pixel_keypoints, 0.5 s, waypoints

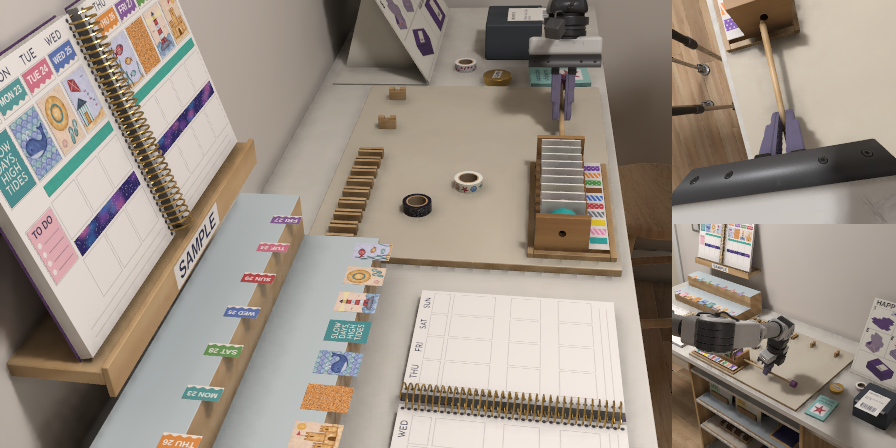R 367 -181 1350, 1 98 21, -97 -4 23, 7. Camera 647, -8 -84 -53

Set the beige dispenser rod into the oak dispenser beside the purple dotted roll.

R727225492729338493716338492
